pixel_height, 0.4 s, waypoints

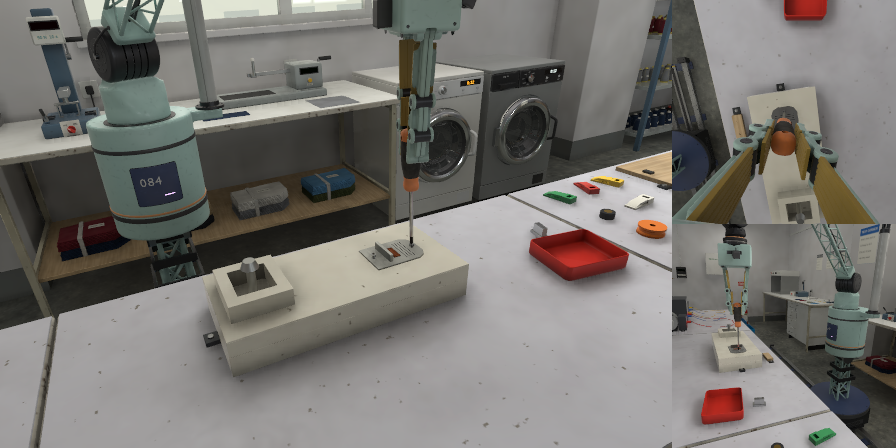R 111 210 686, 0 100 0, 14 0 -99, 31. Camera 461, -2 45 89, 100 5 0

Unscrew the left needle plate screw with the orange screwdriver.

R412142251500576500470
